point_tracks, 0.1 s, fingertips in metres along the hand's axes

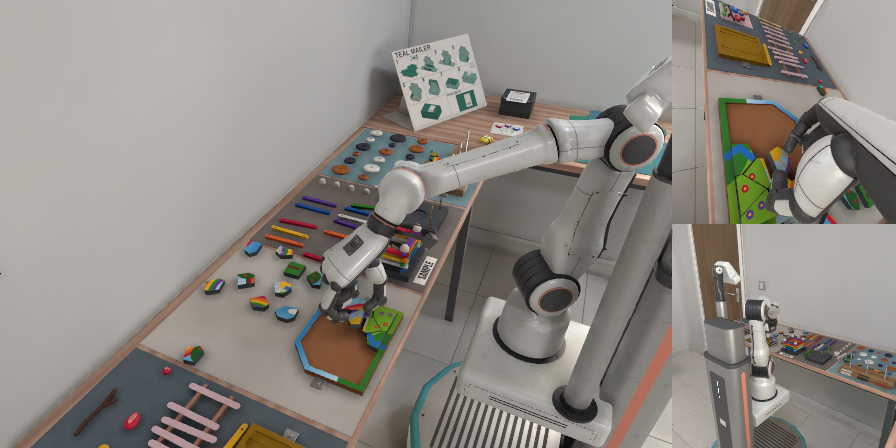R 41 193 1038, 8 85 53, -91 27 -30, 18, tips 25 39 155, 25 93 156, 9 64 89, -15 61 80, -31 59 73. Camera 787, -1 -82 -57
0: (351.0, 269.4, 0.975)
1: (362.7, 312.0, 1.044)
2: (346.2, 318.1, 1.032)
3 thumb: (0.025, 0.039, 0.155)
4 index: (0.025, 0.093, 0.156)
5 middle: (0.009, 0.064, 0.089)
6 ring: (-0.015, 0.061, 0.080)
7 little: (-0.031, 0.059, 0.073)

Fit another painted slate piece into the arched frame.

0: (350.8, 270.3, 0.976)
1: (359.2, 314.1, 1.043)
2: (349.4, 317.7, 1.036)
3 thumb: (0.025, 0.050, 0.151)
4 index: (0.026, 0.083, 0.152)
6 ring: (-0.015, 0.062, 0.079)
7 little: (-0.030, 0.059, 0.073)
